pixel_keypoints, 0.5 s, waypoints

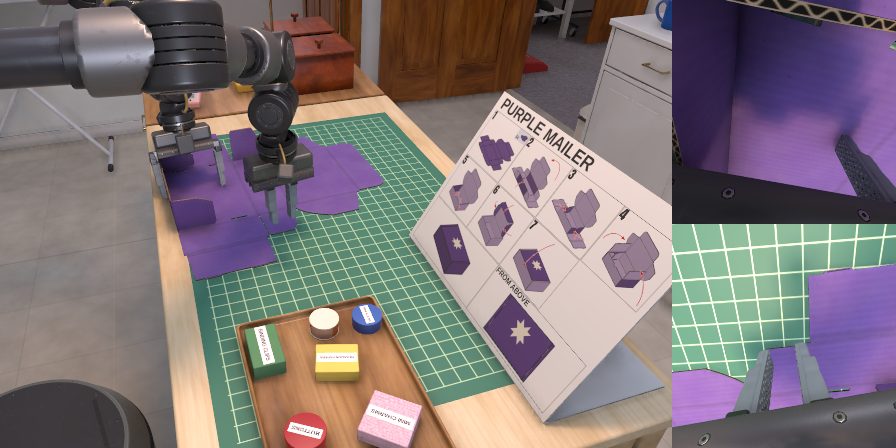R -97 -19 1012, 1 81 59, -89 27 -36, 24. L -296 -80 1159, 12 92 38, 92 -25 31, 110. Base. Camera 624, 0 -81 -58

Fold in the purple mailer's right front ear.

R447397506462479505440489504 L347364508389439508328459507 B500500500
